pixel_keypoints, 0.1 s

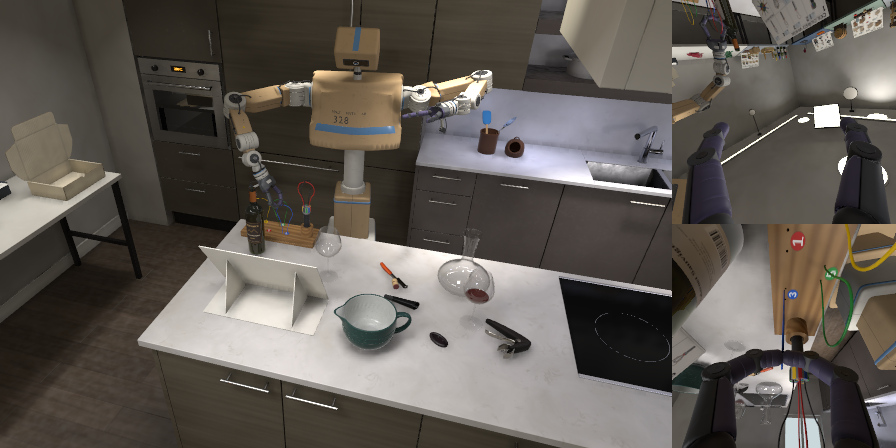R -237 -76 2016, 46 81 35, 28 -50 82, 0, tips 0 -8 130, 0 5 131. L 317 -413 1844, -86 32 -40, 49 30 -82, 126, tips 0 75 146, 0 -74 147. Base. Camera 1190, 2 -85 -53

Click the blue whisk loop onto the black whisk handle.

R430424491443462490445458490t500506498i500494497 L603331500 B500500500
